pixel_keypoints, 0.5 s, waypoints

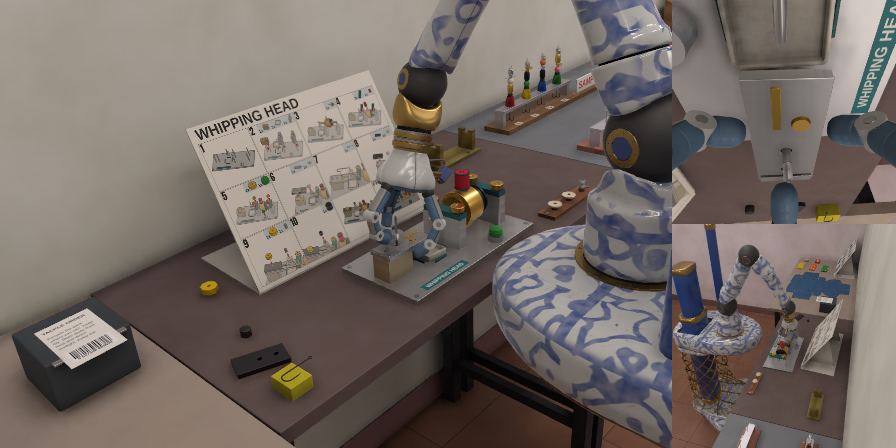R 91 32 1086, -15 97 17, 21 20 -96, 50, tips 0 -36 142, 34 21 143, -20 12 130. Base. Camera 581, -9 -89 -45

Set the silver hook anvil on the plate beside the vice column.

R570416500548520510565540489t500496502i502501501m473515516 B500500500
